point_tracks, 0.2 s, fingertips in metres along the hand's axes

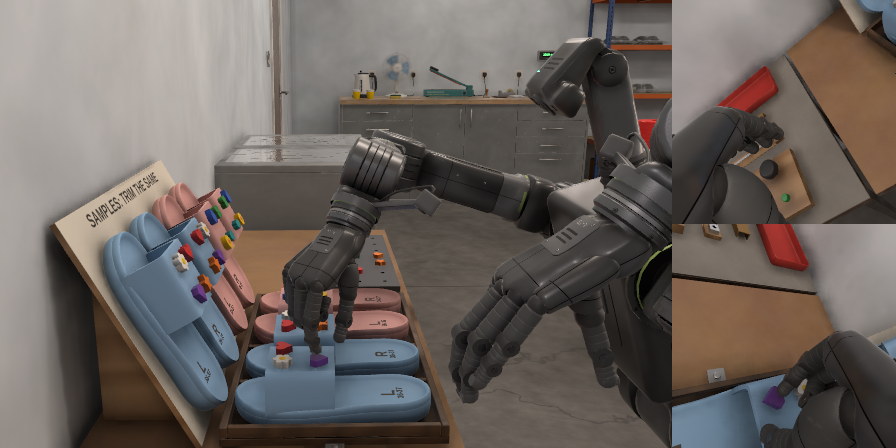R -10 141 817, 1 97 24, -67 18 -72, 15, tips 15 25 125, 15 68 126, 7 43 74, -10 40 66, -22 39 60. L 163 122 537, 0 97 24, 100 -1 2, 96, tips 15 12 123, 21 -106 124, 4 -106 125, -13 -107 122, -28 -104 102. Base. Camera 432, 0 -97 -24
0: (325.8, 243.6, 0.788)
1: (336.3, 332.6, 0.830)
2: (316.8, 341.3, 0.804)
3 thumb: (0.015, 0.025, 0.125)
4 index: (0.015, 0.068, 0.126)
5 middle: (0.007, 0.043, 0.074)
6 ring: (-0.010, 0.040, 0.066)
7 little: (-0.022, 0.039, 0.060)
10: (545.7, 230.7, 0.508)
11: (605.2, 372.5, 0.538)
12: (463.6, 374.0, 0.536)
13 thumb: (0.015, 0.012, 0.123)
14 index: (0.021, -0.106, 0.124)
15 middle: (0.004, -0.106, 0.125)
16 ring: (-0.013, -0.107, 0.122)
17 little: (-0.028, -0.104, 0.102)
base: (0.000, 0.000, 0.000)

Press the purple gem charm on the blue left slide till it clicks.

0: (328.9, 247.5, 0.794)
1: (339.4, 335.6, 0.836)
2: (320.0, 344.5, 0.810)
4 index: (0.015, 0.069, 0.125)
7 little: (-0.021, 0.039, 0.060)
10: (545.5, 230.5, 0.508)
11: (605.0, 372.3, 0.538)
12: (463.4, 373.8, 0.536)
